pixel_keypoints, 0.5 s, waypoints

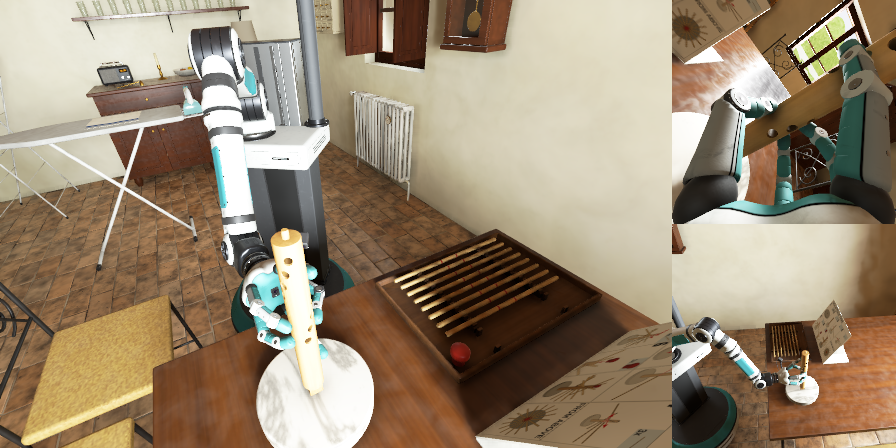R -55 153 490, 55 42 -72, -83 34 -43, 37, tips 0 -27 145, 90 -29 145, 16 21 147, -16 21 146, -89 -30 145. Base. Camera 589, -7 -83 -55

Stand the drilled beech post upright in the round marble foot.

R434593513476648509452668523t500518490i499499500m502487496r499488496l500500500 B500500500
